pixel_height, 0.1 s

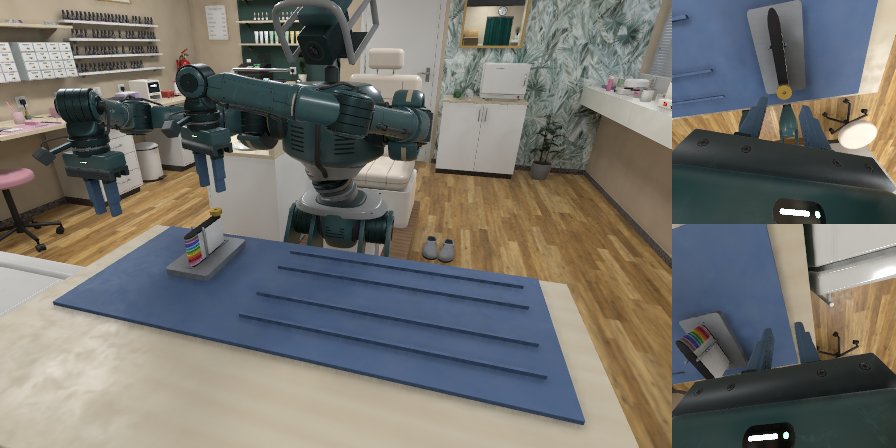R -477 314 736, 0 100 -1, -96 0 28, 30. L -268 275 785, 0 100 0, -79 0 62, 45. Base. Camera 442, 0 43 90, 100 0 0

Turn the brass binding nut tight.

L210168199500500500500 B500500500
